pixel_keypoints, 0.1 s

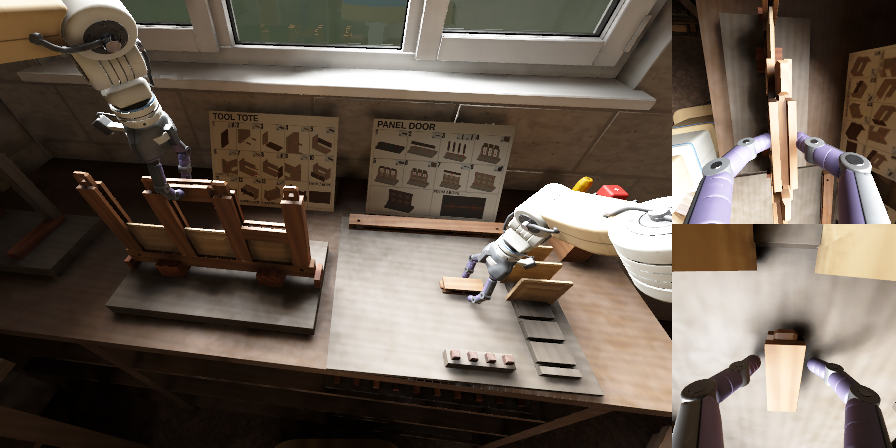R 345 160 732, -21 67 72, -9 72 -69, 50, tips 0 -33 146, 0 33 147. L -296 -76 547, -4 57 82, 9 -82 57, 19, tips 0 17 145, 0 -19 146. Base. Head 0 46. Camera 668, 0 -69 -72

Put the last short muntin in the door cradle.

R660551500629576496635607504t500503500i500497500 L317365505350435497345449512t500470484i500545471 B500500500
